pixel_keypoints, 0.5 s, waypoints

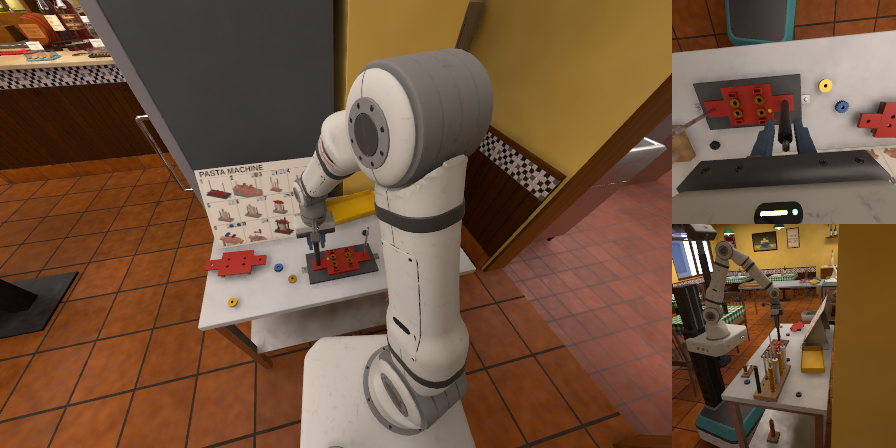R -62 66 715, 0 66 75, -98 16 -14, 27. Base. Camera 721, 0 -66 -75

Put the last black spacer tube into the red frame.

R484458416496500428478505426 B500500500
